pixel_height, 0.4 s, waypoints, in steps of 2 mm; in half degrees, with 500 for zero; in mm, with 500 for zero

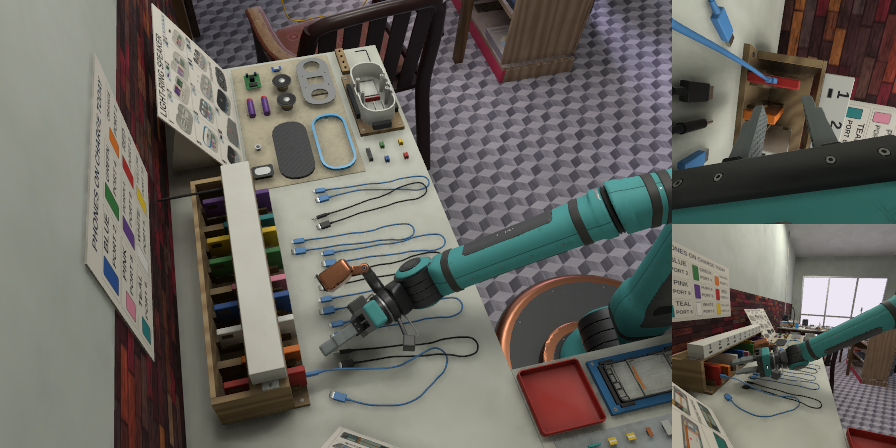R -43 1040 470, -83 16 -54, 6 -93 -37, 41. Camera 1964, -2 81 59, 100 3 0

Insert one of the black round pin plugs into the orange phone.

R340341463563516510500
